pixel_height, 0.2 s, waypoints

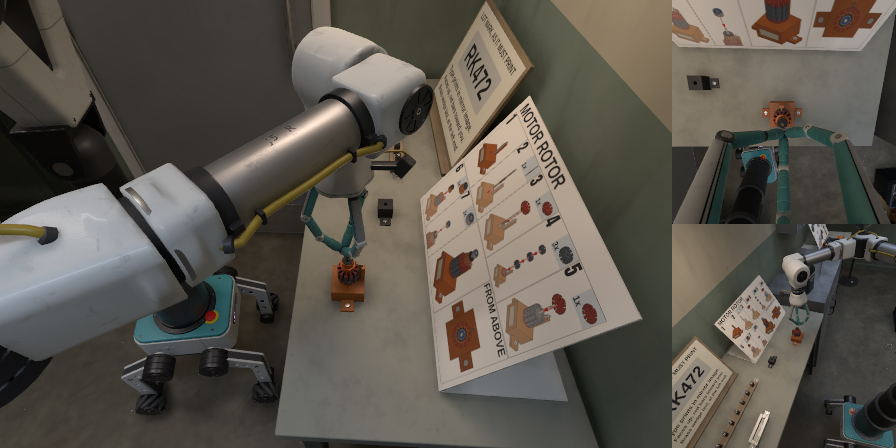R -2 477 370, 0 100 0, -55 0 -83, 3, tips 0 -7 197, 8 5 198, -7 3 197. Base. Camera 610, -2 75 66, 100 3 0

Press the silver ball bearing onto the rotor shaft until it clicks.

R342243133500500500503t500511496i482489492m518491492 B500500500
